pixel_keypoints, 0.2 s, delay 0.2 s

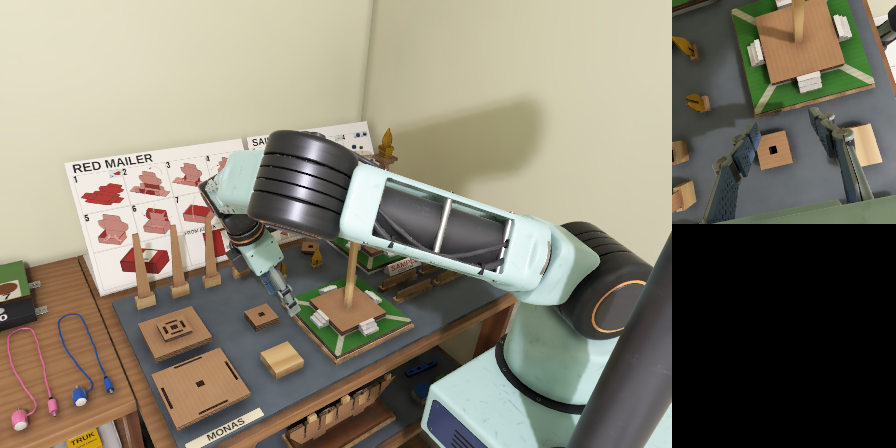R -112 147 944, 26 71 65, 58 42 -69, 71. Base. Camera 674, 8 -87 -48

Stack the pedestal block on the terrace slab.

R393560506409597507429633508 B500500500
